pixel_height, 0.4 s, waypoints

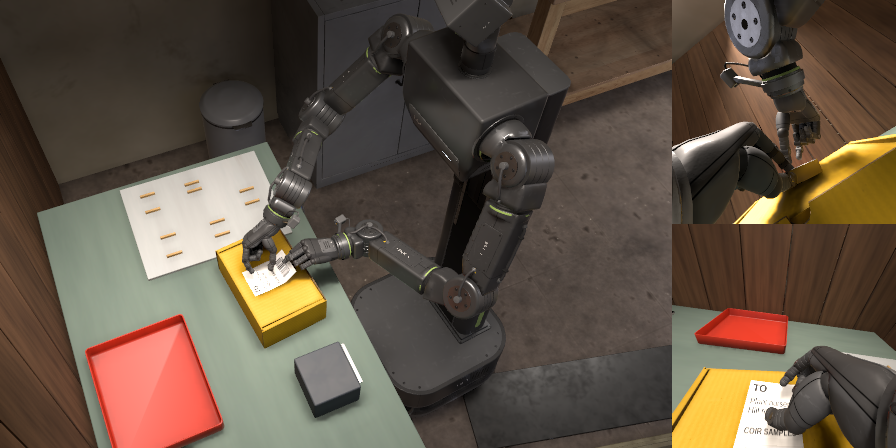R -135 1423 882, 12 85 -52, -99 5 -15, 18, tips 13 18 104, 13 61 105, 6 37 63, -8 34 56, -18 33 50. L -75 1433 908, -80 55 -23, 47 82 31, 0, tips 13 -31 104, 15 -41 105, 5 -37 59, -8 -35 52, -18 -33 48. Base. Camera 1547, 2 82 58, 100 -3 0

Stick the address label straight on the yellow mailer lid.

R262277090499500503499i500500500m500500500r500501500l500500500 L286260113t500498499i501502500m500500500r500500500l500500501 B500500500
